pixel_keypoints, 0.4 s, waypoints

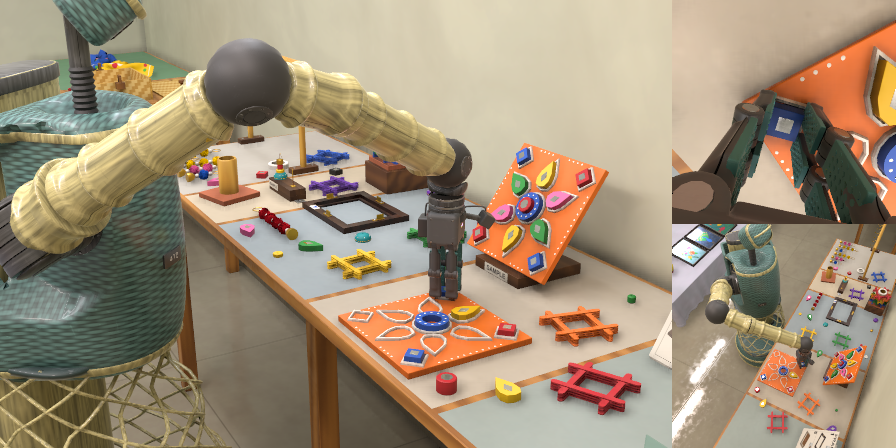R 201 110 1609, 3 94 34, -30 33 -89, 26. Base. Camera 1487, -3 -94 -34

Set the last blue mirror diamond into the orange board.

R608496500610578505604598496 B500500500
